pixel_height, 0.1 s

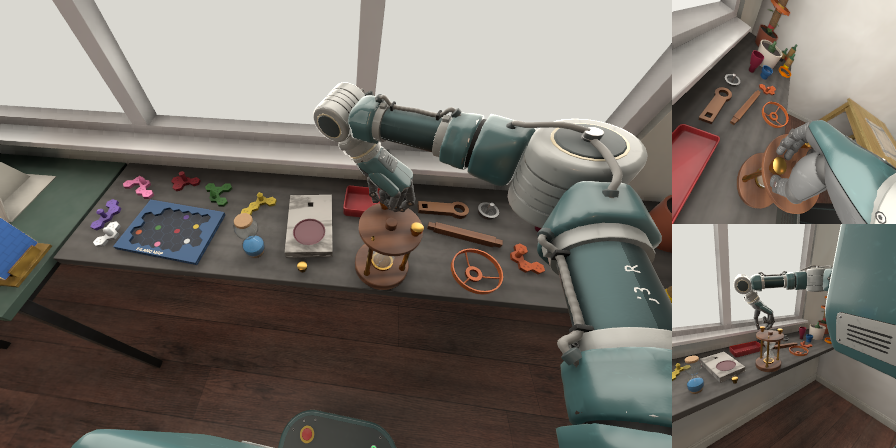R 109 465 412, -1 100 2, 93 2 -36, 30, tips 15 24 124, 23 69 126, 6 70 125, -10 40 66, -21 39 60. Base. Camera 665, 0 80 60, 100 0 0

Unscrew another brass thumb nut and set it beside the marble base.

R386200200500501500501t500500500m500501500r500500500l500500500 B500500500
